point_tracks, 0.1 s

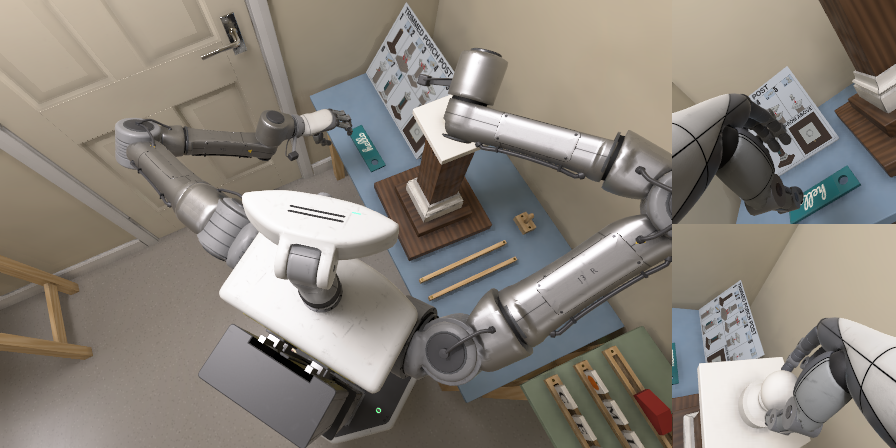R 268 -261 926, 8 37 93, 35 -88 32, 31, tips 13 18 134, 16 81 135, 7 49 67, -10 46 60. L 6 -266 1325, 41 18 89, -82 51 27, 54, tips 13 -16 134, 25 -86 135, 6 -86 135, -11 -86 131. Base. Camera 1997, -8 -36 -93
0: (472.6, 59.7, 0.814)
1: (457.7, 109.7, 0.917)
2: (463.8, 90.8, 0.934)
3: (0.013, 0.018, 0.134)
4: (0.016, 0.081, 0.135)
5: (0.007, 0.049, 0.067)
6: (-0.010, 0.046, 0.060)
10: (319.4, 120.3, 1.218)
11: (327.0, 142.5, 1.335)
12: (346.8, 128.9, 1.315)
13: (0.013, -0.016, 0.134)
14: (0.025, -0.086, 0.135)
15: (0.006, -0.086, 0.135)
16: (-0.011, -0.086, 0.131)
base: (0.000, 0.000, 0.000)

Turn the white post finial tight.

0: (473.4, 60.8, 0.815)
1: (463.9, 111.1, 0.916)
2: (459.5, 91.1, 0.935)
3: (0.013, 0.017, 0.134)
4: (0.016, 0.083, 0.135)
5: (0.007, 0.049, 0.068)
6: (-0.011, 0.046, 0.060)
10: (320.1, 120.3, 1.217)
11: (327.6, 142.6, 1.334)
12: (347.4, 128.9, 1.315)
15: (0.006, -0.085, 0.135)
